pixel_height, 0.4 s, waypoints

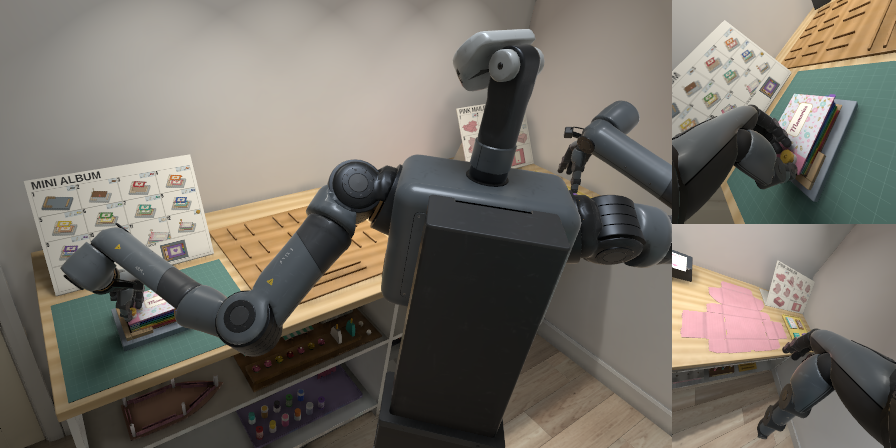R 653 509 1123, 0 100 0, 21 0 98, 96, tips 17 -13 122, 29 106 123, 6 107 125, -18 107 121. L -416 765 818, 0 100 -1, 2 -1 -100, 25, tips 17 -26 123, 25 -67 125, 6 -68 125, -13 -40 67. Base. Camera 847, 4 52 85, 100 -7 0

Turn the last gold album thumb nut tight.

R569177338 L130308083501411500493t500495500i499506500m500505500r500500500 B500500500
